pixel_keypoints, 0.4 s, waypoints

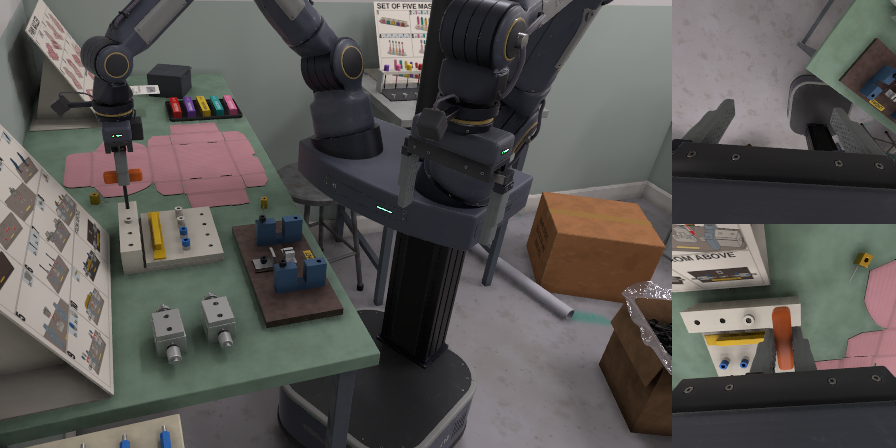R -409 -92 1073, -7 85 52, -35 -51 78, 17. L 137 -12 702, -7 85 52, -75 -39 53, 110. Base. Camera 633, 7 -85 -52

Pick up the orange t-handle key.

R277305478285401485285394473 L625350500565456500653515500
